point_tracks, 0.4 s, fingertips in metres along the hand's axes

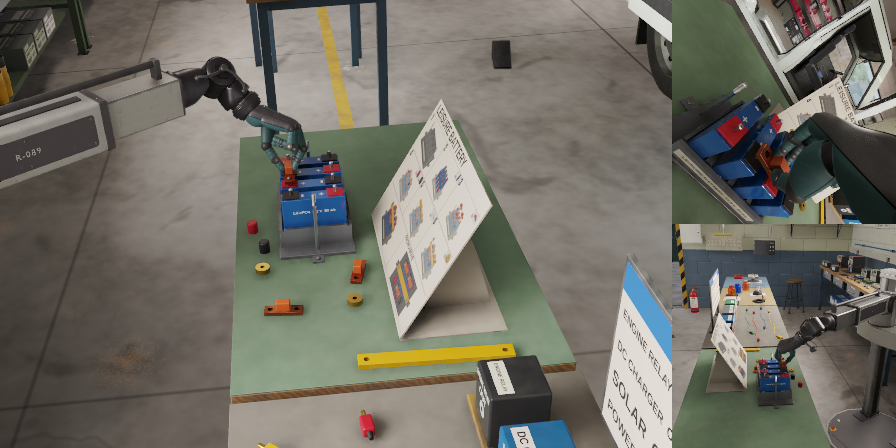R -99 -124 1704, 17 96 22, 98 -19 5, 10, tips 14 34 121, 24 60 122, 6 59 123, -8 29 65, -17 31 57. Base. Camera 949, -5 -84 -54
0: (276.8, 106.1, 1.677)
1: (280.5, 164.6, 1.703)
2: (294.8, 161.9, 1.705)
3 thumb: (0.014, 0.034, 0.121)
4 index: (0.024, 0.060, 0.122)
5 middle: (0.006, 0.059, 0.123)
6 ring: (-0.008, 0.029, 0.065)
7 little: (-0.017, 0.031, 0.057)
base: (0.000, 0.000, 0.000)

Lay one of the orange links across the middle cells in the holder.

0: (277.3, 112.2, 1.686)
1: (283.2, 169.9, 1.712)
2: (292.6, 168.2, 1.713)
3 thumb: (0.018, 0.059, 0.110)
4 index: (0.022, 0.048, 0.118)
5 middle: (0.005, 0.045, 0.116)
6 ring: (-0.008, 0.029, 0.064)
7 little: (-0.016, 0.031, 0.058)
